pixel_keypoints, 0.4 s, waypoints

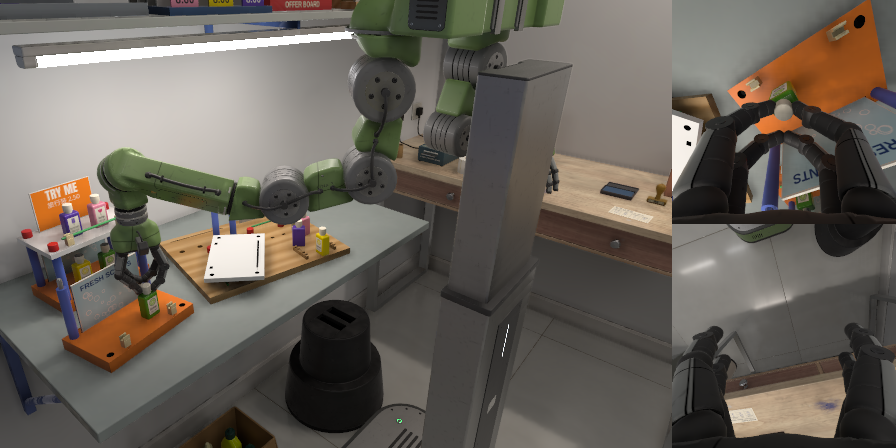R 630 -138 1577, -2 90 44, -59 -36 72, 126, tips 18 -74 147, 18 74 147, -18 74 147, -18 -74 147. L -410 125 1043, -2 89 45, -87 20 -45, 13, tips 18 14 146, 18 -15 146, -18 -5 143, -18 6 143. Base. Camera 677, 2 -90 -44

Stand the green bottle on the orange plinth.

R700381500m500500500r500500500 L299511500298590498317583501t500503501i500496500m500497501r500503501 B500500500
